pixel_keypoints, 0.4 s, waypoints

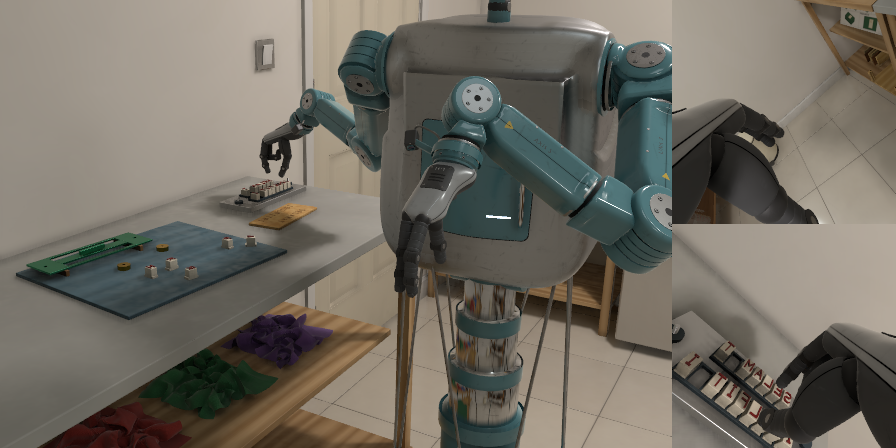R -160 -140 2003, -10 93 36, -85 -26 46, 16, tips 15 26 124, 15 68 125, 6 45 69. L 113 58 992, 0 95 31, 49 -27 83, 96, tips 15 12 123, 21 -106 124, 4 -106 125. Base. Camera 1406, 0 -95 -31

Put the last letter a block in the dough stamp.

R441350499445419498432414500t500500500i500500500m500500504 L589428499 B500500500
